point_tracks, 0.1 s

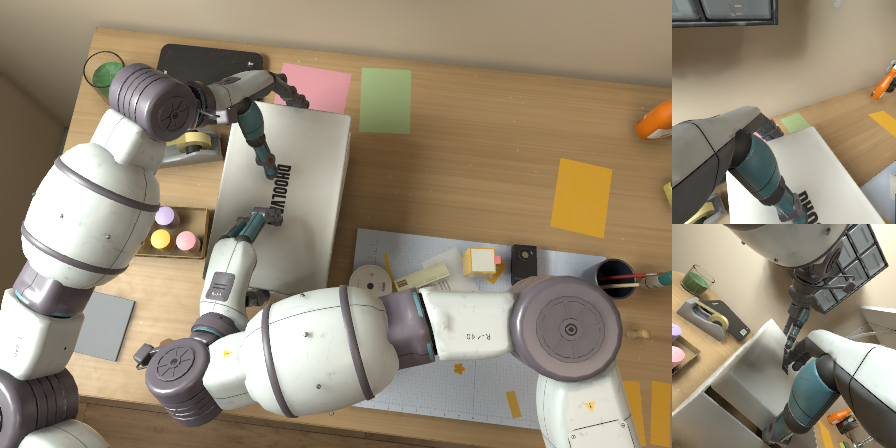R -116 55 856, 34 -10 93, 7 -99 -14, 104, tips 21 -4 153, 30 121 154, 6 120 154. L -87 -149 894, 44 49 76, -30 87 -39, 119, tips 22 11 153, 30 -128 154, 6 -128 154. Camera 1026, 0 -25 -97
0: (222.0, 271.3, 0.744)
1: (260.3, 294.7, 0.865)
2: (264.7, 218.7, 0.848)
3: (0.021, -0.004, 0.153)
4: (0.030, 0.121, 0.154)
5: (0.006, 0.120, 0.154)
10: (242.1, 84.6, 0.803)
11: (268.4, 168.1, 0.867)
12: (296.5, 101.1, 0.921)
13: (0.022, 0.011, 0.153)
14: (0.030, -0.128, 0.154)
15: (0.006, -0.128, 0.154)

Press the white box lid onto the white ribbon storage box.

0: (225.2, 270.2, 0.747)
1: (261.5, 288.7, 0.868)
2: (266.8, 222.4, 0.851)
3: (0.022, 0.009, 0.155)
10: (248.1, 87.1, 0.805)
11: (272.6, 167.0, 0.873)
12: (298.4, 108.2, 0.921)
13: (0.022, 0.011, 0.152)
14: (0.029, -0.120, 0.156)
15: (0.006, -0.124, 0.155)
